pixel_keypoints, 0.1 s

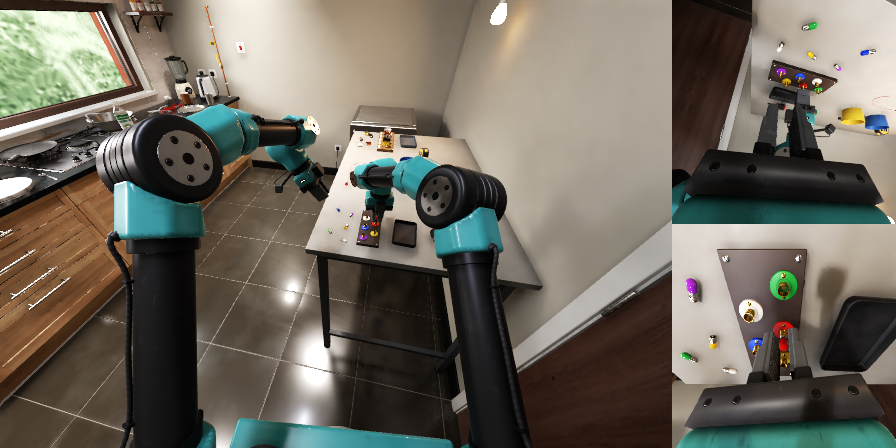R 154 -27 892, 0 76 65, 100 2 -2, 14. L -44 -97 753, 55 66 51, 8 -65 76, 17. Camera 615, 0 -75 -66

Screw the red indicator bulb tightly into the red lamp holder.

R543448500537489498542487502
